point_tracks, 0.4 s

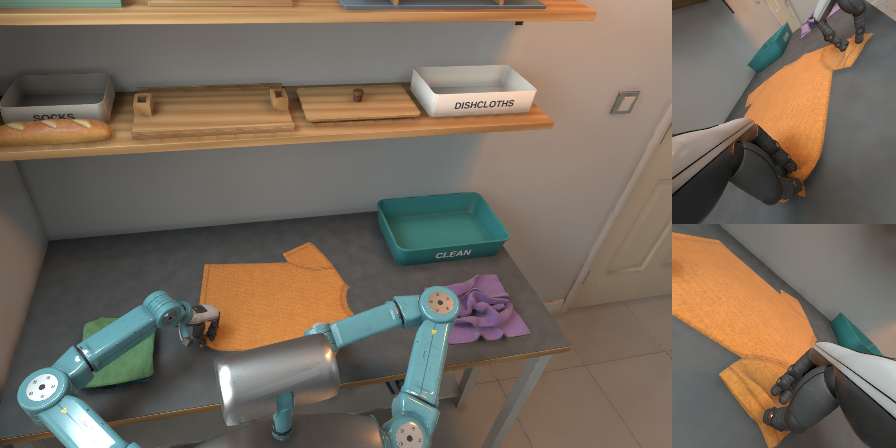R -49 346 1348, -7 76 64, 12 -63 76, 16, tips 14 20 125, 21 51 126, 4 50 125. L -345 305 1366, -6 76 64, -61 48 -63, 9, tips 15 -28 124, 21 -51 126, 4 -54 125. Base. Camera 1950, 7 -76 -64
0: (318.9, 323.9, 1.271)
1: (315.9, 357.9, 1.335)
2: (317.8, 346.9, 1.362)
3: (0.014, 0.020, 0.125)
4: (0.021, 0.051, 0.126)
5: (0.004, 0.050, 0.125)
10: (203.3, 306.5, 1.289)
11: (203.8, 338.9, 1.357)
12: (212.2, 332.2, 1.376)
13: (0.015, -0.028, 0.124)
14: (0.021, -0.051, 0.126)
15: (0.004, -0.054, 0.125)
base: (0.000, 0.000, 0.000)

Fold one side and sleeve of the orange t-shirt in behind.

0: (318.9, 324.7, 1.273)
1: (316.4, 356.2, 1.343)
2: (317.5, 350.0, 1.358)
3: (0.018, 0.061, 0.110)
4: (0.018, 0.027, 0.114)
5: (0.005, 0.038, 0.119)
10: (203.1, 307.5, 1.292)
11: (204.8, 338.9, 1.362)
12: (210.5, 334.4, 1.375)
13: (0.019, -0.066, 0.109)
14: (0.019, -0.027, 0.113)
15: (0.005, -0.042, 0.119)
